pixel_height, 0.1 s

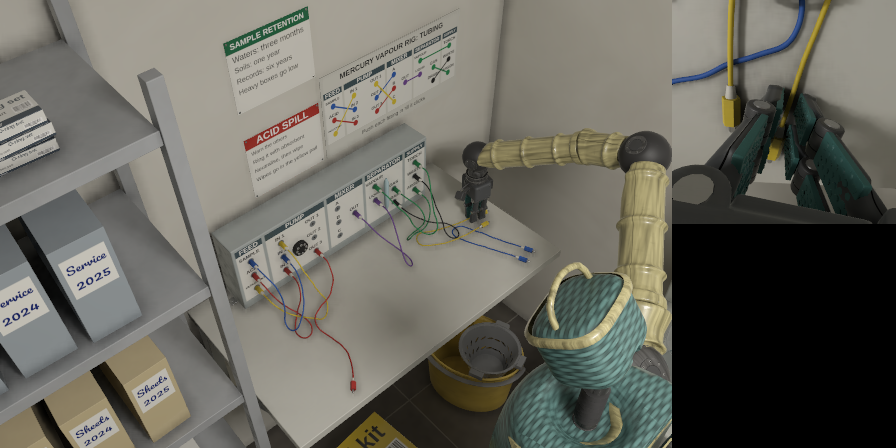R 324 1520 1533, 5 100 1, -41 1 91, 13. Base. Camera 1539, -5 71 71, 100 7 0

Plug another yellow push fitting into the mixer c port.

R474212020500499500487 B500500500
